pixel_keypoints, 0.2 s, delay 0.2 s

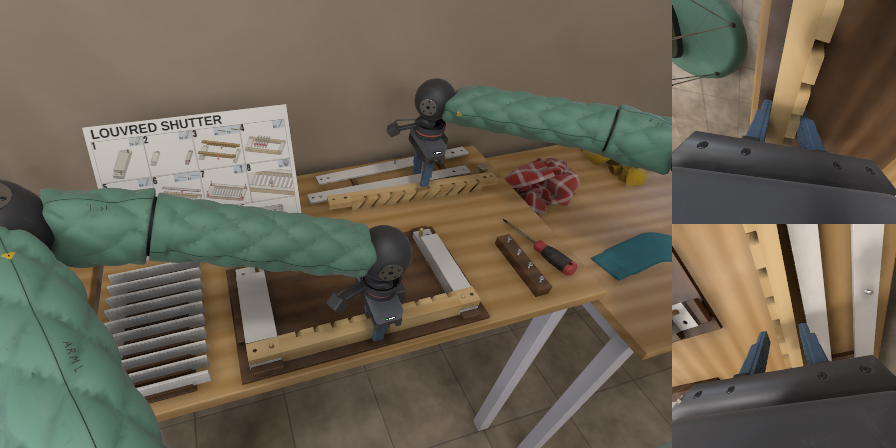R 214 -122 1077, -1 72 70, -23 -68 70, 42. L 73 194 819, -1 71 70, -28 -67 68, 34. Base. Camera 736, 1 -72 -70

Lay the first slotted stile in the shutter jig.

R591365501 L542594503535644490539658517 B500500500
